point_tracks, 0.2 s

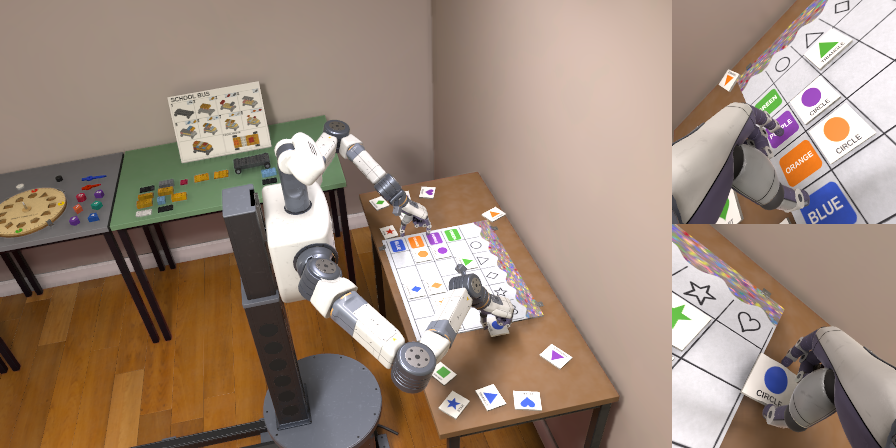R 481 297 1831, 12 77 63, 98 -18 4, 34, tips 14 13 125, 15 80 126, 6 43 71, -10 40 63, -22 39 57. L 282 31 2176, 2 78 63, -100 6 -4, 51, tips 15 -2 125, 15 -92 126, 6 -44 74, -10 -40 66, -22 -39 59. Base. Camera 1474, -11 -77 -63
0: (497.8, 294.3, 1.756)
1: (487.0, 324.0, 1.830)
2: (504.5, 320.6, 1.832)
3: (0.014, 0.013, 0.125)
4: (0.015, 0.080, 0.126)
5: (0.006, 0.043, 0.071)
6: (-0.010, 0.040, 0.063)
7: (-0.022, 0.039, 0.057)
10: (416.7, 204.8, 2.100)
11: (404.5, 232.3, 2.174)
12: (424.3, 231.2, 2.177)
13: (0.015, -0.002, 0.125)
14: (0.015, -0.092, 0.126)
15: (0.006, -0.044, 0.074)
16: (-0.010, -0.040, 0.066)
17: (-0.022, -0.039, 0.059)
base: (0.000, 0.000, 0.000)

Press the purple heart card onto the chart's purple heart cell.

0: (484.1, 282.7, 1.788)
1: (474.5, 312.3, 1.862)
2: (490.7, 309.2, 1.864)
3: (0.014, 0.015, 0.125)
4: (0.015, 0.077, 0.125)
7: (-0.021, 0.039, 0.058)
10: (417.8, 198.3, 2.128)
11: (406.2, 225.5, 2.204)
12: (425.8, 224.6, 2.204)
14: (0.015, -0.091, 0.126)
15: (0.006, -0.044, 0.073)
17: (-0.021, -0.039, 0.059)
